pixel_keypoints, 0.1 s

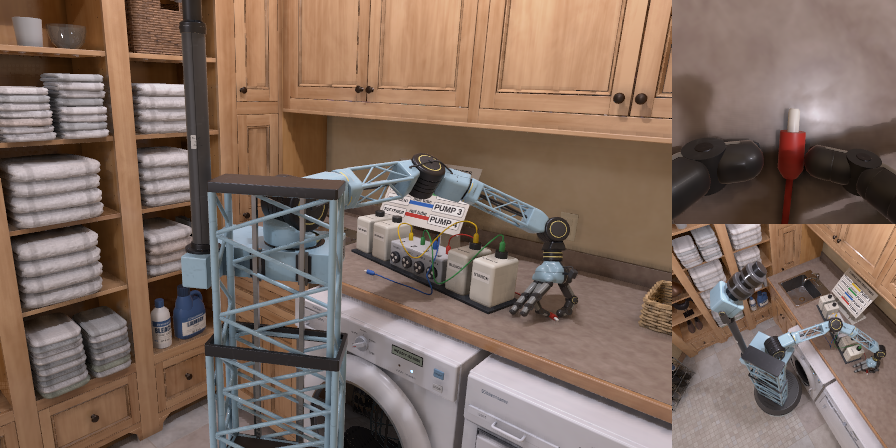R 700 296 1608, -3 100 -8, -98 -4 -22, 27, tips 0 -26 158, 30 124 157, 0 24 160, -30 124 157. Base. Camera 1669, 2 -96 -27

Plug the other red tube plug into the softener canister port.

R713581502719637500708637502t500500500i500500500m500500500r500500500 B500500500
